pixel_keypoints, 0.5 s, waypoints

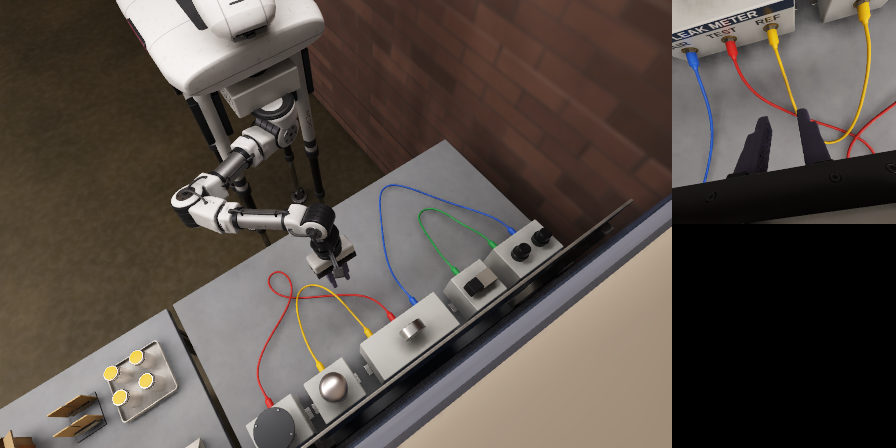R 10 143 1038, 22 67 71, -84 51 -22, 29. Base. Camera 1177, -5 -46 -89

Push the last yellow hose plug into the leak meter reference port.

done
